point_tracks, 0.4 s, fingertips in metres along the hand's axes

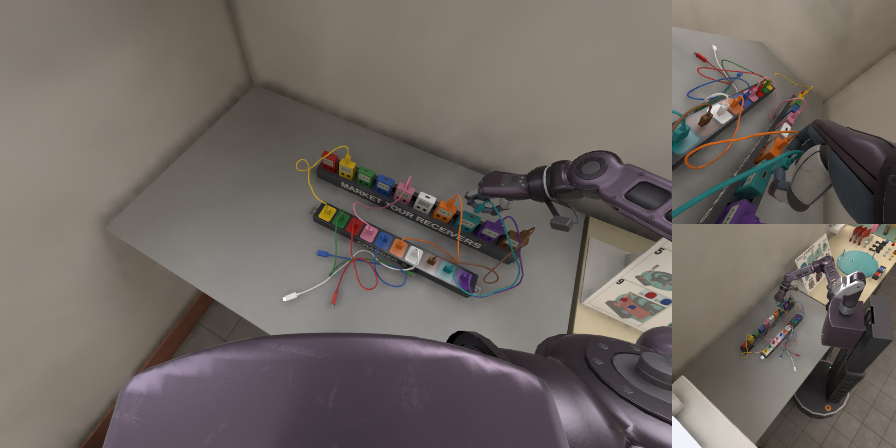R 314 -35 592, -5 43 90, -87 -45 17, 3, tips 15 27 91, 15 48 93, 6 38 53, -8 36 47, -18 35 43. Base. Head 0 63. Camera 1435, 0 -45 -89
0: (511.3, 175.2, 0.484)
1: (481.7, 209.6, 0.590)
2: (471.6, 205.0, 0.594)
3 thumb: (0.015, 0.027, 0.091)
4 index: (0.015, 0.048, 0.093)
5 middle: (0.006, 0.038, 0.053)
6 ring: (-0.008, 0.036, 0.047)
7 little: (-0.018, 0.035, 0.043)
base: (0.000, 0.000, 0.000)
head: (-0.001, 1.099)

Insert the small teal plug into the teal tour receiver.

0: (508.2, 177.8, 0.495)
1: (478.6, 211.2, 0.601)
2: (470.0, 207.4, 0.604)
3 thumb: (0.017, 0.048, 0.078)
4 index: (0.020, 0.029, 0.078)
5 middle: (0.006, 0.038, 0.052)
head: (0.002, 1.098)
